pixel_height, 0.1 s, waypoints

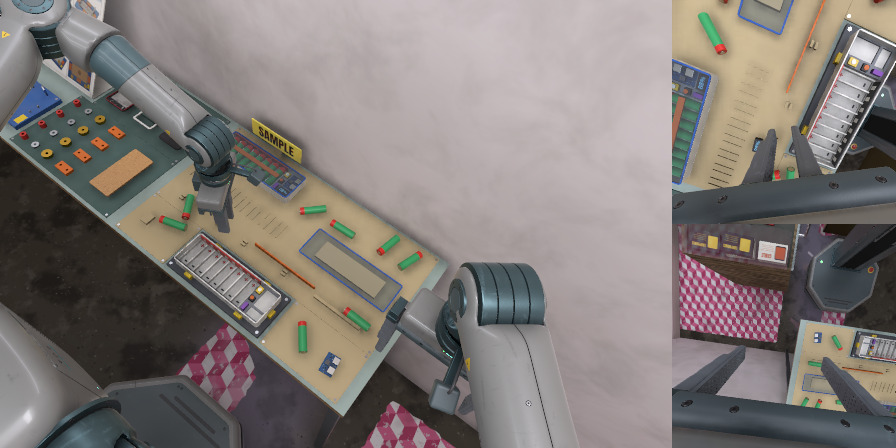R 185 646 169, 0 100 0, -80 0 60, 128. L -163 884 551, 1 100 0, -11 0 -99, 26. Base. Camera 949, 8 84 53, 100 -9 0

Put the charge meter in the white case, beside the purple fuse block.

R424371303500500500500 L219206058500531500500 B500500500
